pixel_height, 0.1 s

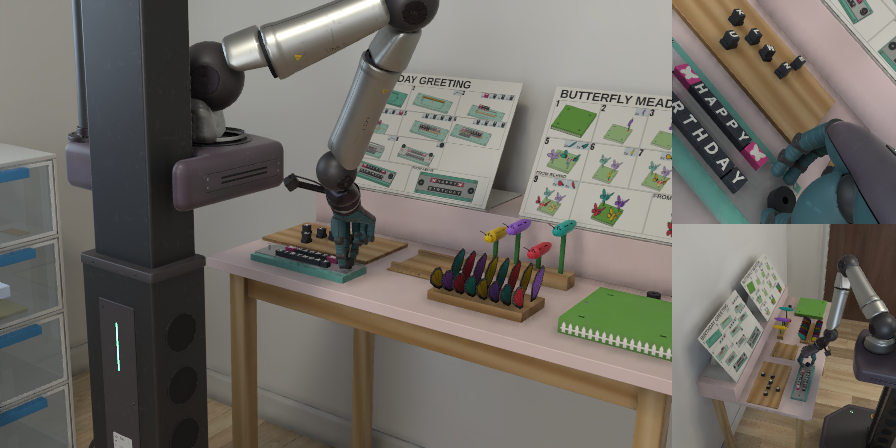R 28 551 1717, 0 100 1, 32 -1 95, 29, tips 15 25 125, 23 69 125, 7 69 126, -10 40 66, -22 39 60. Base. Camera 589, 0 27 96, 100 -2 0

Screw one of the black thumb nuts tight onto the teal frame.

R346258038500437500499t501500500i500501500m500501500r500500500l500500500 B500500500
